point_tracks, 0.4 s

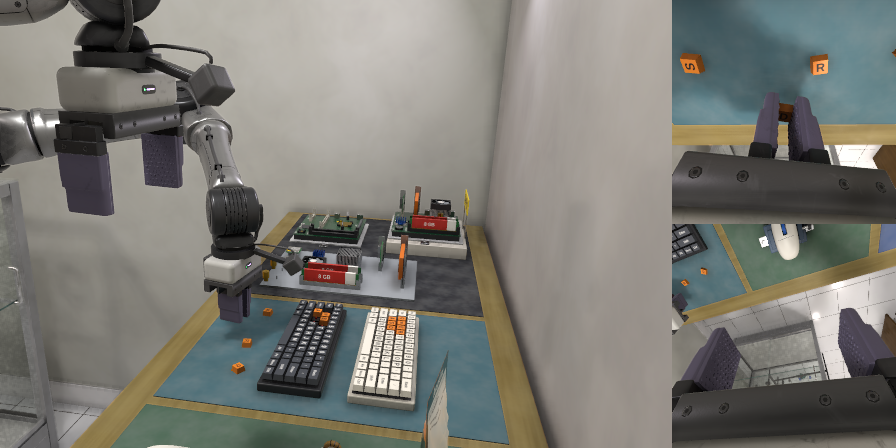R -188 -35 487, -3 95 30, -28 28 -92, 94. L -168 144 887, -3 95 30, -35 27 -90, 13. Base. Camera 452, 3 -95 -30
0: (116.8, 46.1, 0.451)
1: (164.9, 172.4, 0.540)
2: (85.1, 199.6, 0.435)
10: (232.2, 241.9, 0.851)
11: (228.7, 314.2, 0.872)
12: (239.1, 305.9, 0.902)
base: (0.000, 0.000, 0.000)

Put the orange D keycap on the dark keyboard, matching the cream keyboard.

0: (116.7, 46.4, 0.451)
1: (164.7, 172.6, 0.540)
2: (84.9, 199.9, 0.435)
10: (286.9, 235.2, 0.855)
11: (283.9, 307.0, 0.877)
12: (289.3, 299.7, 0.904)
